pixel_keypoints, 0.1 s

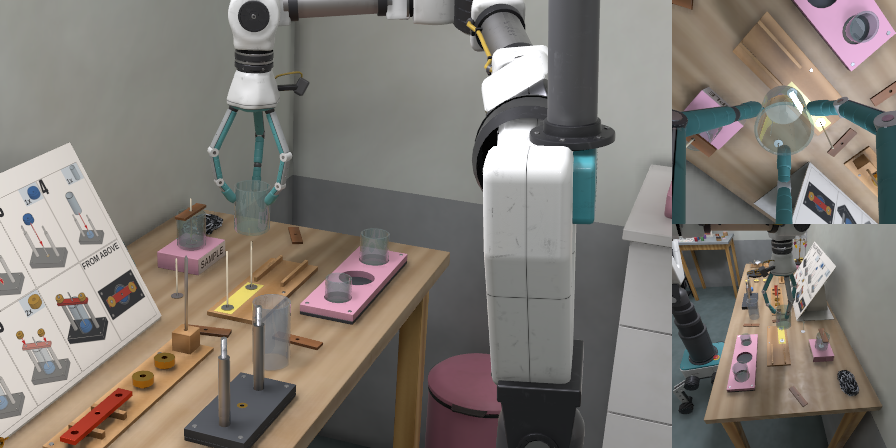R -134 -50 1751, -4 93 36, -10 36 -93, 52, tips 0 -32 199, 28 17 199, -28 16 200. Base. Camera 755, 3 -93 -36

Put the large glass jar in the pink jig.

R459343503461443499456460506t500510498i485492496m514492496 B500500500
